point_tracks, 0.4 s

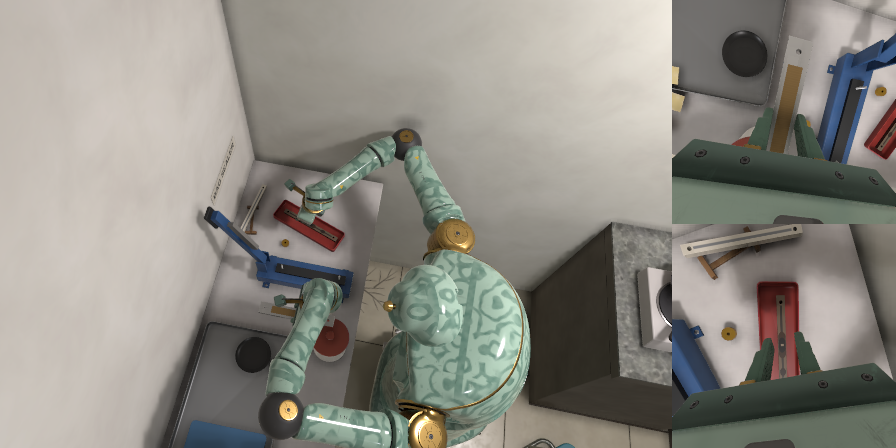R -101 -39 1587, -26 18 95, 36 -89 27, 30. L -106 243 1370, -36 35 86, 20 -88 44, 31. Base. Camera 1494, 2 -44 -90
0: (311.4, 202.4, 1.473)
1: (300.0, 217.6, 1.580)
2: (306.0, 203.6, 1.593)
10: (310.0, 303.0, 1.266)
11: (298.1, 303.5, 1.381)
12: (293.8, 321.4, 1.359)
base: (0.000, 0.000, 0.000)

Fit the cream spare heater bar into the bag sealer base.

0: (305.0, 194.3, 1.474)
1: (293.1, 213.7, 1.575)
2: (294.6, 197.9, 1.591)
10: (310.1, 303.0, 1.266)
11: (296.9, 308.8, 1.374)
12: (295.2, 316.0, 1.365)
